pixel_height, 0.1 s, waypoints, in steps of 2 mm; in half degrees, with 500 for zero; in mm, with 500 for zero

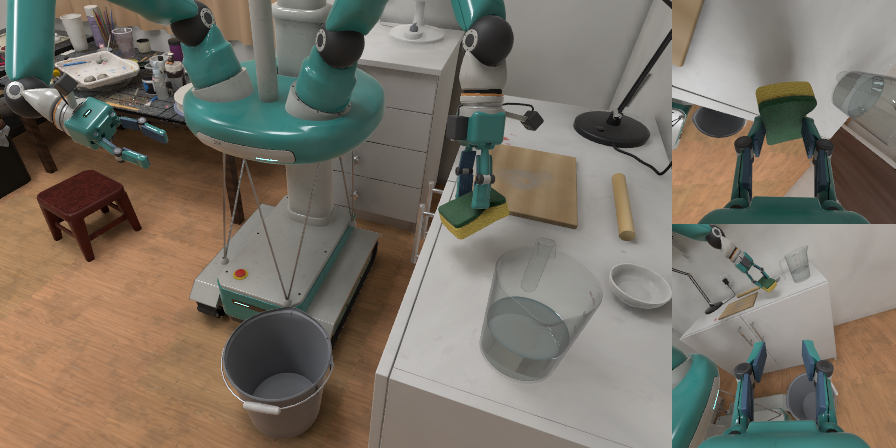R -319 390 687, 92 26 -28, -36 33 -87, 46. L 222 428 599, -1 92 -39, 18 -38 -91, 46. Camera 1254, 0 63 78, 100 0 0

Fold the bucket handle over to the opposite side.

R161199395537510501500 L446189417504552474499
